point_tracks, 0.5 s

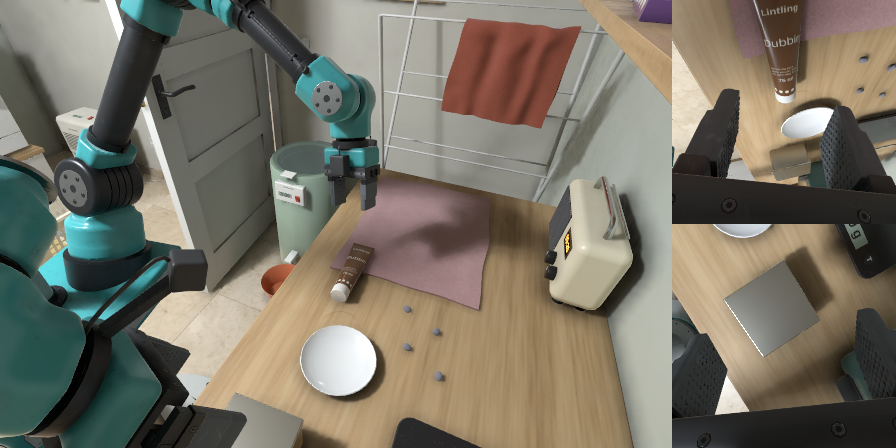R -128 154 312, 46 50 73, 71 28 -64, 94. L 34 -46 692, 5 95 31, 79 15 -59, 60. Camera 540, 1 -78 -62
0: (47.3, 371.1, 0.224)
1: (165.1, 362.4, 0.349)
2: (223.7, 440.0, 0.275)
10: (349.8, 137.0, 0.655)
11: (369.3, 201.7, 0.669)
12: (335.9, 197.2, 0.716)

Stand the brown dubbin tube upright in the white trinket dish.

0: (47.1, 371.1, 0.224)
1: (165.0, 362.4, 0.349)
2: (223.7, 439.9, 0.276)
10: (361.6, 172.8, 0.667)
11: (373.9, 237.8, 0.676)
12: (335.5, 230.6, 0.703)
